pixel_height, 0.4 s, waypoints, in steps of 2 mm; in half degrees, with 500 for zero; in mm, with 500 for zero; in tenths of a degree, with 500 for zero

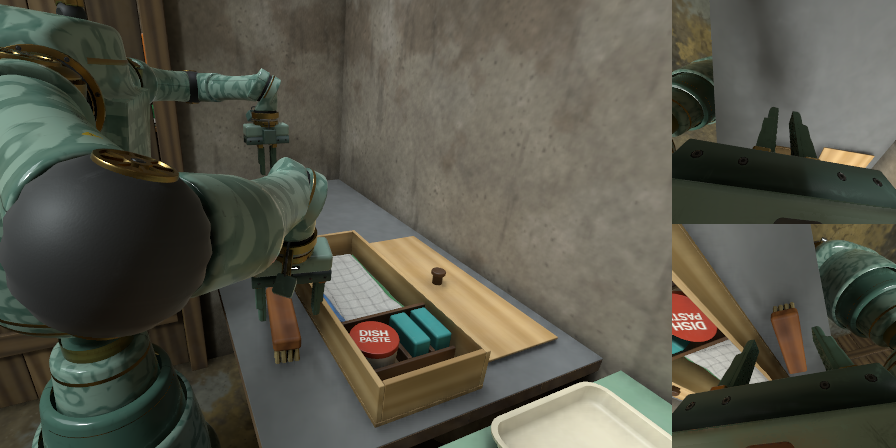R -61 357 500, -6 97 22, -97 0 -25, 72. L -175 276 1014, 1 100 0, 92 -1 39, 16. Base. Camera 1263, 1 39 92, 100 -3 0

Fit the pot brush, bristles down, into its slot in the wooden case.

R284331424493500498500 L267169493 B500500500
